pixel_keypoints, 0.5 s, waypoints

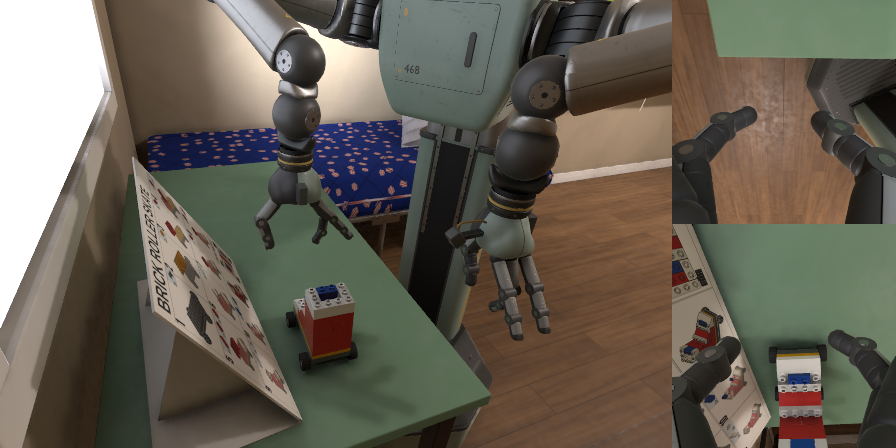R -80 29 746, -7 87 49, 94 -10 32, 71, tips 0 -45 143, 23 99 132, 0 44 145, -23 102 130. L 236 105 635, -5 86 51, -31 -50 81, 44, tips 0 32 145, 23 -103 129, 0 -30 147, -23 -103 129. Base. Camera 530, 5 -86 -50

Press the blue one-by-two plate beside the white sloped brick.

R436394620417477615457472608t500500500i500503497m500500500r500501500 L665500500635580497657615503t500500500i500500500m500499499r500501501 B500500500
